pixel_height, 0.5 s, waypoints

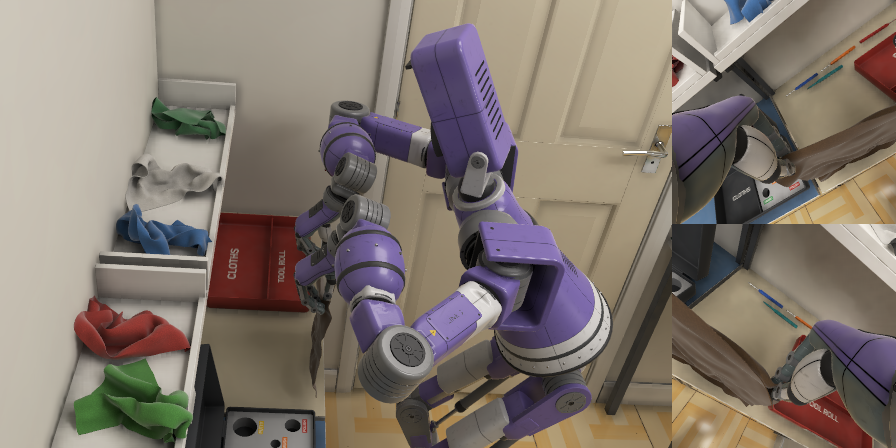R 63 1076 1337, 22 98 0, -98 22 -2, 0, tips 14 38 126, 23 49 125, 4 51 126, -13 47 121. L 67 1017 1135, 22 98 1, 98 -22 2, 0, tips 14 -39 125, 19 -51 126, 3 -47 125, -12 -47 121. Base. Camera 1305, 6 59 80, 100 -9 0

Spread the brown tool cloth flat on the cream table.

R317257226500500500501t503523492i497488496m501494497r500500500 L320299287499500499501t503481493i501513494m501506497 B500500500
